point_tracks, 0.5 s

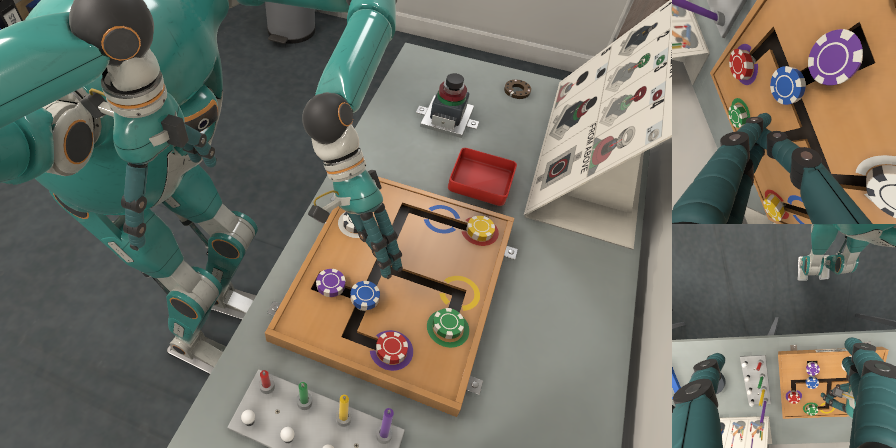R -206 -38 693, 0 62 79, 38 -72 57, 126, tips 0 -75 146, 12 74 147, -12 74 147. L 69 52 875, 35 87 36, -49 -16 85, 0, tips 0 -23 139, 12 -23 157, -12 -22 157. Camera 764, 0 -62 -79
0: (144.9, 119.1, 0.599)
1: (136.0, 235.6, 0.651)
2: (200.9, 154.4, 0.735)
3: (0.000, -0.075, 0.146)
4: (0.012, 0.074, 0.147)
5: (-0.012, 0.074, 0.147)
10: (353.5, 188.4, 0.832)
11: (375.4, 254.5, 0.884)
12: (382.6, 257.2, 0.866)
13: (0.000, -0.023, 0.139)
14: (0.012, -0.023, 0.157)
15: (-0.012, -0.022, 0.157)

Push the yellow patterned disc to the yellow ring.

0: (145.0, 119.0, 0.599)
1: (136.0, 235.5, 0.651)
2: (201.0, 154.4, 0.735)
10: (415.7, 156.0, 0.873)
11: (433.1, 221.0, 0.925)
12: (441.0, 222.9, 0.908)
13: (0.000, -0.033, 0.131)
14: (0.012, -0.021, 0.157)
15: (-0.012, -0.014, 0.155)
